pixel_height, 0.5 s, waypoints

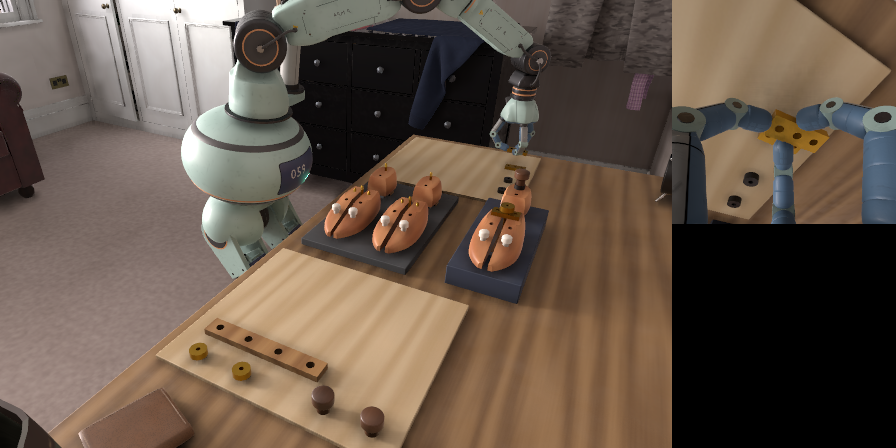R 487 496 1272, 0 100 1, 88 0 -48, 24, tips 0 -20 132, 18 10 133, -17 9 133. Base. Camera 538, 0 49 87, 100 0 0

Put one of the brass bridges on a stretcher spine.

R478157078500500501486t500502499i495498498m505498498 B500500500
